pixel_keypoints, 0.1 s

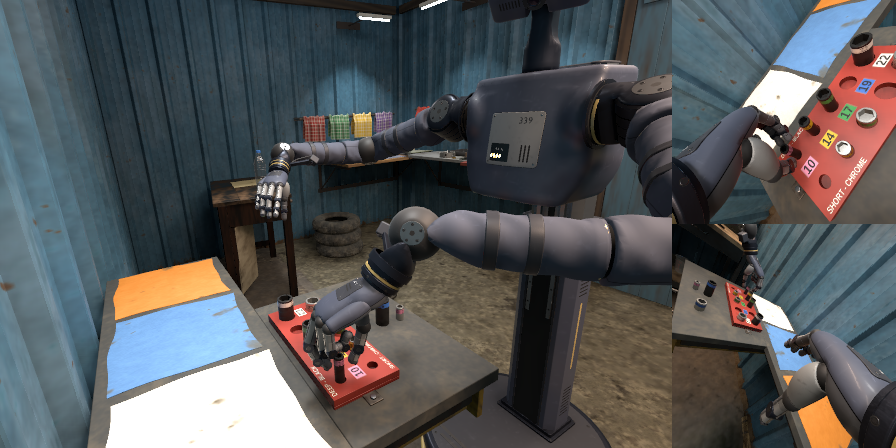R -157 -25 984, 2 100 -5, -10 -5 -99, 96, tips 15 -12 123, 21 106 124, 4 106 125, -13 107 122, -28 104 102. L 6 200 539, 2 96 28, 100 -4 8, 24, tips 15 -27 124, 24 -67 126, 6 -67 126, -10 -40 66, -22 -39 60. Base. Camera 1207, -5 -95 -29

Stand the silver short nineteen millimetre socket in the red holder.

R442421500t500500500i500500500r500500500l500500500 L500575492515683492489685493t500500500i500500500m500500500r500500500l500500500 B500500500
